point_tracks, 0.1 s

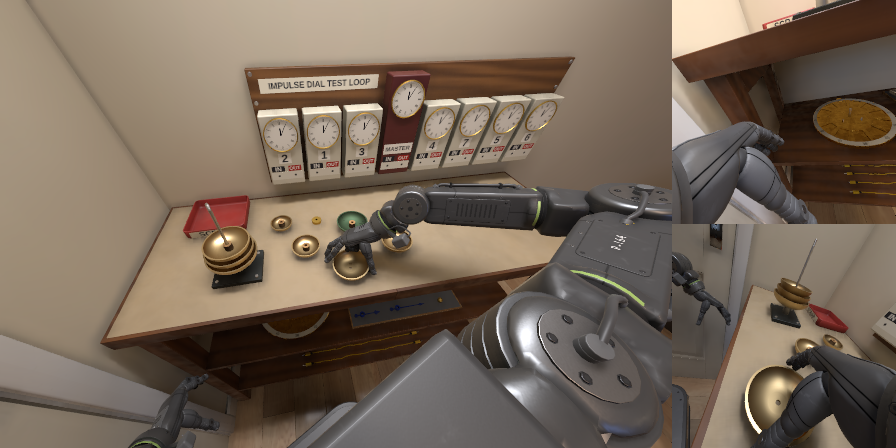R 34 99 535, -12 88 46, -95 -23 20, 81, tips 15 -18 101, 18 96 101, 3 99 104, -8 32 50, -17 32 45. L -273 379 479, 35 48 81, 60 55 -58, 81, tips 13 10 103, 18 -89 104, 3 -89 105, -11 -90 102, -24 -88 86. Base. Head -33 44. Camera 1312, 0 -72 -70
0: (357.2, 220.0, 0.480)
1: (369.8, 270.2, 0.525)
2: (329.1, 259.0, 0.545)
3: (0.015, -0.018, 0.101)
4: (0.018, 0.096, 0.101)
5: (0.003, 0.099, 0.104)
6: (-0.008, 0.032, 0.050)
7: (-0.017, 0.032, 0.045)
10: (150.2, 411.6, 0.383)
11: (213.8, 425.5, 0.450)
12: (201.4, 377.7, 0.509)
13: (0.013, 0.010, 0.103)
14: (0.018, -0.089, 0.104)
15: (0.003, -0.089, 0.105)
16: (-0.011, -0.090, 0.102)
17: (-0.024, -0.088, 0.086)
base: (0.000, 0.000, 0.000)
head: (-0.585, 0.773)

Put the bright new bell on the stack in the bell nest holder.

0: (357.2, 220.0, 0.480)
1: (369.8, 270.2, 0.526)
2: (329.2, 259.1, 0.545)
3: (0.013, -0.009, 0.105)
4: (0.020, 0.087, 0.105)
5: (0.005, 0.087, 0.106)
6: (-0.008, 0.034, 0.056)
7: (-0.017, 0.033, 0.050)
10: (150.2, 411.5, 0.383)
11: (213.8, 425.4, 0.450)
12: (201.4, 377.7, 0.509)
